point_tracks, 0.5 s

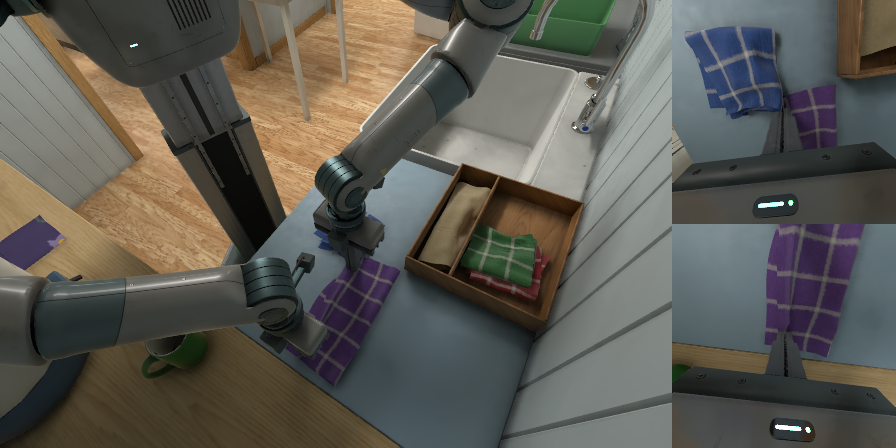R -62 237 646, 11 58 81, 83 40 -40, 2. L 38 88 740, 11 59 80, 83 40 -40, 2. Base. Camera 669, -11 -58 -81
0: (289.1, 325.1, 0.549)
1: (298.2, 342.9, 0.651)
2: (307.3, 349.2, 0.642)
10: (348.0, 231.9, 0.644)
11: (356.4, 264.9, 0.736)
12: (347.9, 260.5, 0.744)
base: (0.000, 0.000, 0.000)

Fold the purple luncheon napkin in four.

0: (289.9, 326.1, 0.553)
1: (297.9, 343.1, 0.655)
2: (309.0, 350.8, 0.644)
10: (348.0, 233.6, 0.646)
11: (357.4, 266.8, 0.737)
12: (347.1, 261.4, 0.748)
